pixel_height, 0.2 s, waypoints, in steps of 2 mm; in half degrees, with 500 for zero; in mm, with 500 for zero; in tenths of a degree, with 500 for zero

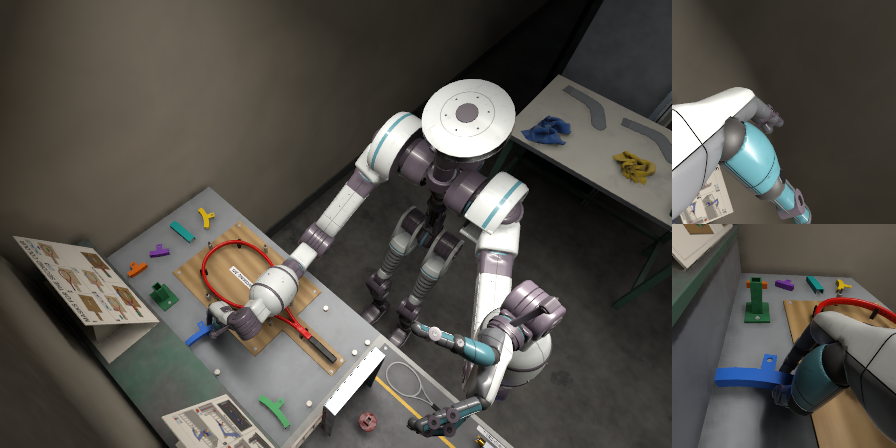R -384 1549 568, -39 90 -18, -43 0 90, 4, tips 22 41 152, 24 77 154, 9 55 86. L 169 691 179, -99 -16 -3, 2 -31 95, 119, tips 21 14 152, 30 -130 154, 6 -130 154. Base. Camera 1596, 4 83 56, 100 -5 0

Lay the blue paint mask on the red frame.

R209316037500474500496t501511497i501488497m500500496 L421375453500500500500t500500500 B500500500
